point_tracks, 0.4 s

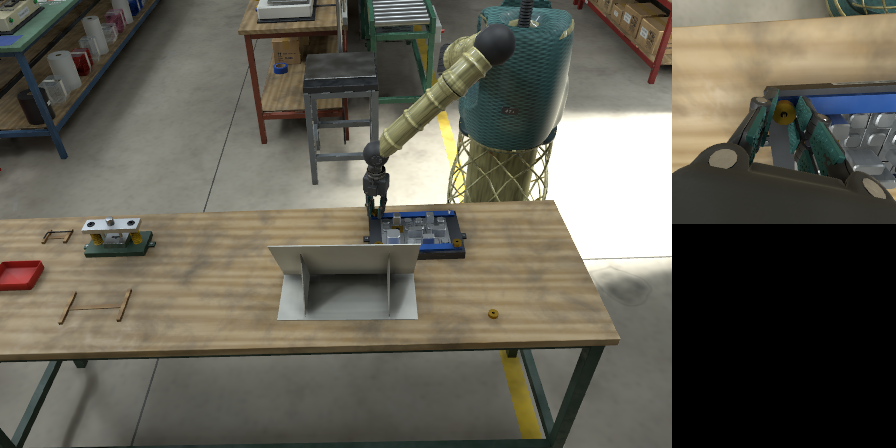R 141 -50 1937, 5 77 64, 94 19 -29, 25. Base. Camera 1276, -5 -77 -64
0: (375.2, 180.8, 1.861)
1: (369.1, 207.6, 1.944)
2: (381.4, 209.9, 1.931)
base: (0.000, 0.000, 0.000)

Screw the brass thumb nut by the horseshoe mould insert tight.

0: (375.3, 180.9, 1.861)
1: (372.4, 205.8, 1.951)
2: (378.5, 211.9, 1.923)
